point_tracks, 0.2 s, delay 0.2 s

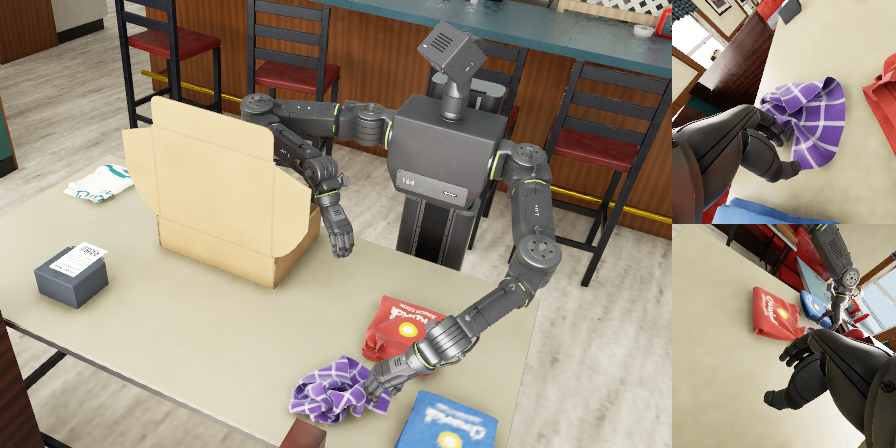R 9 58 1501, -9 81 58, 56 52 -65, 45, tips 13 11 105, 17 68 106, 4 68 105, -10 69 102, -23 70 91. L 101 351 1236, -11 81 57, 99 5 12, 29, tips 13 -19 104, 18 -60 105, 3 -60 105, -11 -61 102, -23 -63 92. Base. Camera 1031, 9 -81 -58
0: (343.1, 206.6, 1.431)
1: (331.5, 238.7, 1.522)
2: (345.6, 252.5, 1.480)
3: (0.013, 0.011, 0.105)
4: (0.017, 0.068, 0.106)
5: (0.004, 0.068, 0.105)
6: (-0.010, 0.069, 0.102)
7: (-0.023, 0.070, 0.091)
10: (392.7, 350.9, 1.167)
11: (394.5, 390.2, 1.239)
12: (371.6, 389.8, 1.233)
13: (0.013, -0.019, 0.104)
14: (0.018, -0.060, 0.105)
15: (0.003, -0.060, 0.105)
16: (-0.011, -0.061, 0.102)
17: (-0.023, -0.063, 0.092)
base: (0.000, 0.000, 0.000)

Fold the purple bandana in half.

0: (343.1, 206.7, 1.431)
1: (331.4, 238.7, 1.522)
2: (345.7, 252.6, 1.480)
3: (0.013, 0.010, 0.105)
4: (0.018, 0.068, 0.106)
5: (0.003, 0.068, 0.105)
10: (388.9, 358.2, 1.183)
11: (390.8, 396.6, 1.255)
12: (368.3, 396.3, 1.249)
13: (0.013, -0.018, 0.104)
